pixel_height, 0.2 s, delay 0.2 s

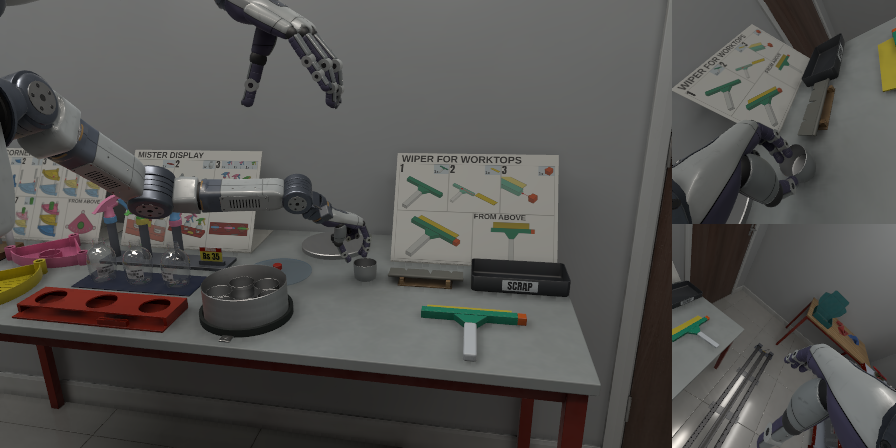R -62 76 734, 0 100 0, 98 0 -20, 96, tips 15 -12 123, 21 106 124, 4 106 125, -13 107 122, -28 104 102. L 29 513 1256, 16 98 8, -88 18 -44, 25, tips 15 -27 124, 24 -66 125, 6 -67 125, -10 -40 66, -21 -39 59. Base. Camera 583, -1 33 95, 100 4 0

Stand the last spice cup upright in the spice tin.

R289096508 L355255066500501499500t500499500i500500500m500500500r500500500l500500500
